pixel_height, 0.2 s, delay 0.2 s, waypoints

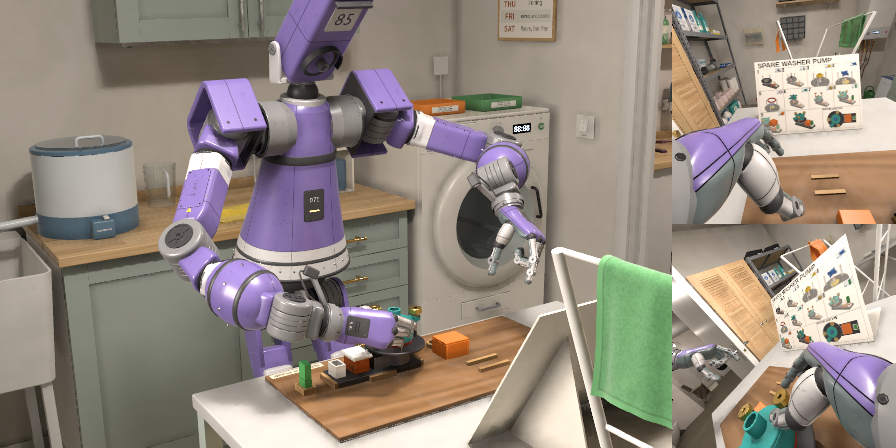R 100 546 1431, 54 34 77, 82 0 -57, 20, tips 15 23 124, 15 71 126, 6 43 74, -10 40 66. L 330 500 1569, -33 88 -33, -71 0 71, 45, tips 15 -6 125, 15 -88 126, 6 -44 74, -10 -40 66. Base. Camera 665, -1 24 97, 100 3 0

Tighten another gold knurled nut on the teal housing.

R398322118500499500496t500505500i500495500m501501499r500501499 L509272165500500500501t500500500i500500500m500500500r500500500 B500500500
